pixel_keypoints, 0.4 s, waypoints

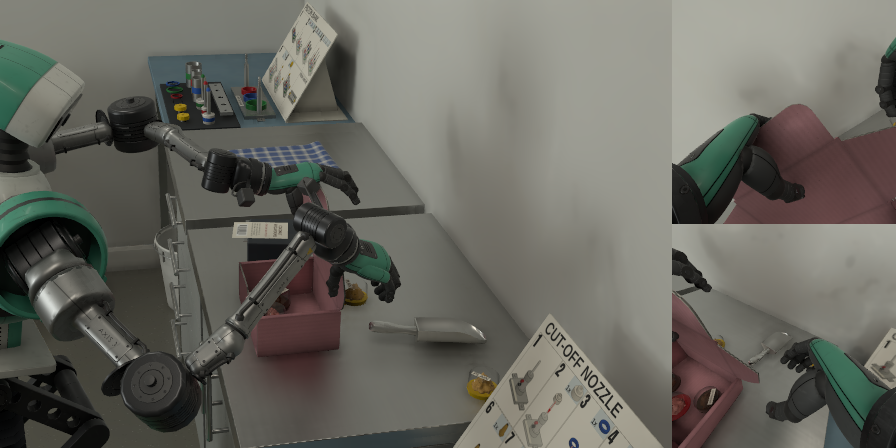R 33 104 1664, -18 65 74, 93 -13 35, 62, tips 15 8 124, 22 85 126, 4 85 126, -12 86 122, -27 88 109. L -6 -19 1808, 57 67 48, -79 61 9, 80, tips 15 1 124, 21 -94 125, 4 -94 125, -12 -95 122, -28 -96 107. Base. Camera 1851, 4 -90 -43

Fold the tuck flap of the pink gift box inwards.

R534523500498597501540587500t500500500i500500500m500500500r500500500l500500500 L438438503471520503504462498t500500500i500500500m500500500r500500500l501501500 B500500500
